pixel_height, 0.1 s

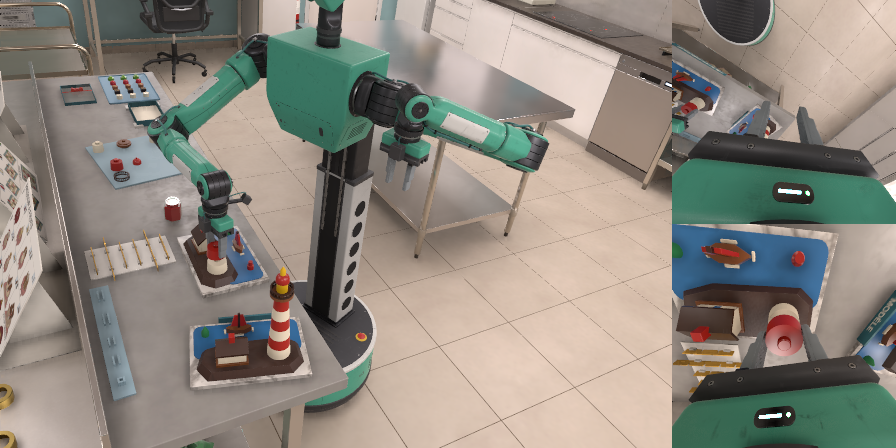R -245 978 1261, 0 100 -1, 67 -1 -74, 50. L 221 674 1197, -1 100 1, 78 2 -63, 40. Base. Camera 1085, 6 56 82, 100 -10 0

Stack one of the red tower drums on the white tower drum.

R216250097501500500490 L397180410500500500500 B500500500
